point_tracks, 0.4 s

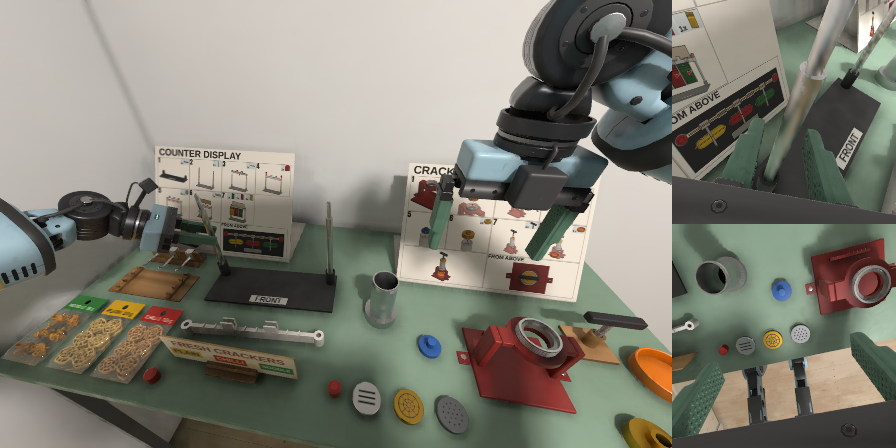R 187 24 303, 0 81 59, 99 10 -13, 110. L -294 26 564, 79 20 57, 40 54 -74, 34. Base. Camera 492, 0 -81 -59
0: (528.2, 147.7, 0.233)
1: (429.7, 236.7, 0.312)
2: (539.9, 247.9, 0.294)
10: (145.8, 224.2, 0.495)
11: (209.8, 240.9, 0.544)
12: (209.4, 227.8, 0.584)
base: (0.000, 0.000, 0.000)

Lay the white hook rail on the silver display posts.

0: (528.1, 147.7, 0.233)
1: (429.7, 236.7, 0.312)
2: (539.9, 247.9, 0.294)
10: (117.6, 215.5, 0.458)
11: (188.0, 236.3, 0.511)
12: (189.3, 223.2, 0.547)
